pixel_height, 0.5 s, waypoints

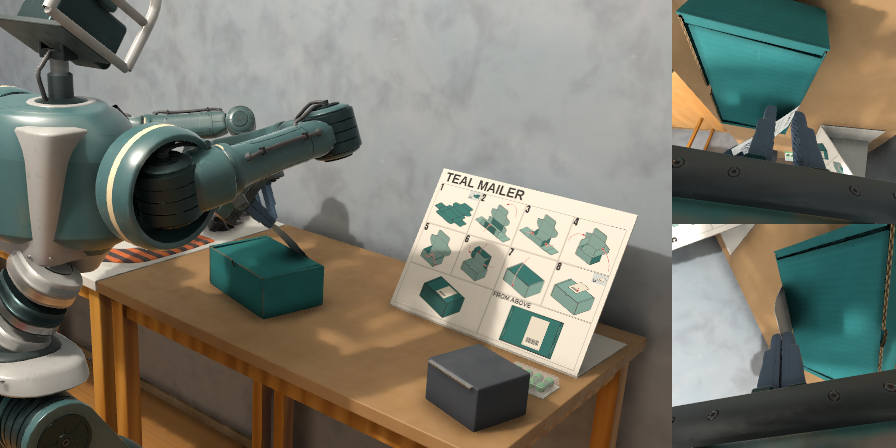R -117 515 1612, 59 68 44, -56 73 -39, 0. L -127 536 1712, 31 86 -42, 82 -1 58, 18. Base. Camera 684, 1 31 95, 100 -4 0

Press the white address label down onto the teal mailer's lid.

R253244123500500500500 L278235122500500500500 B500500500
